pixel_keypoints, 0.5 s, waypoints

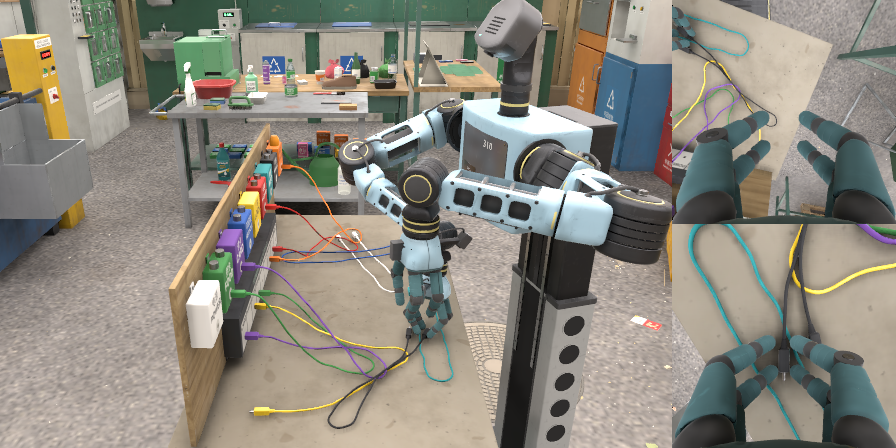R 209 242 1392, -9 97 22, -89 -17 42, 14, tips 19 -16 130, 19 14 129, -19 14 129, -19 -15 129. L 136 137 1030, -1 92 40, 25 39 -89, 30, tips 19 23 131, 19 -23 131, -19 -23 131, -19 23 131. Base. Camera 1657, -1 -92 -40

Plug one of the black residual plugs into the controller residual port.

R593588492595665491578658493t500497501i500505502m500506502r500495502 L582524500582628502572609498t500500500i500500499m500500500r500500500 B500500500
